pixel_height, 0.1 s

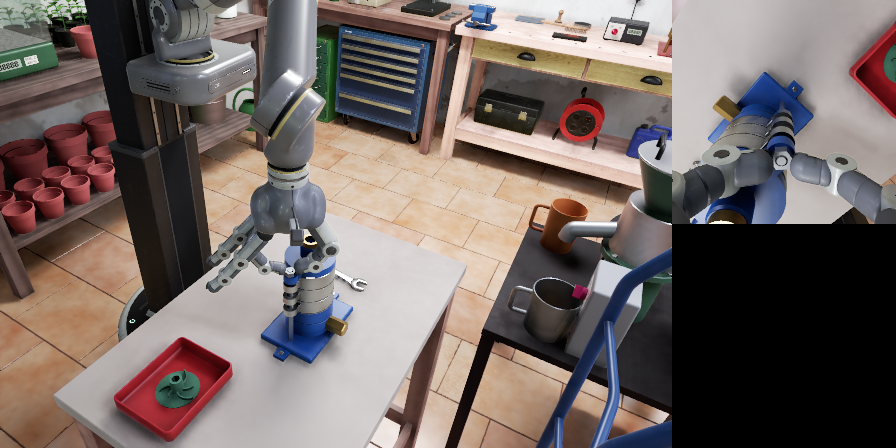R -52 531 609, 0 100 0, -99 0 -15, 12, tips 0 -20 158, 30 119 162, 0 15 159, -30 122 160. Camera 713, 3 58 82, 100 -5 0

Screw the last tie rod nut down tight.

R289270181500554500488t500504498i500502498m500497499r500499500
